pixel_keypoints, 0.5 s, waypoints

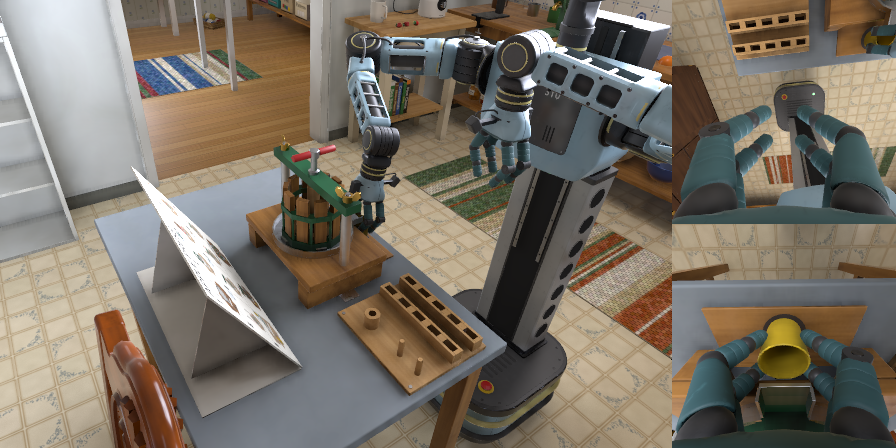R 57 1 1184, -20 85 48, 56 50 -66, 32, tips 18 -24 130, 19 24 130, -19 24 130, -19 -24 130. L 297 -95 898, -4 81 59, -46 -54 71, 26, tips 19 21 131, 19 -21 131, -19 -21 131, -19 21 131. Base. Camera 734, 4 -81 -59

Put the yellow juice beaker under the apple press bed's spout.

R532436500516494498526508502t500499500i500501500m500501500r500499500 L671333500646414502665432498i500499500m500500500r500500500 B500500500
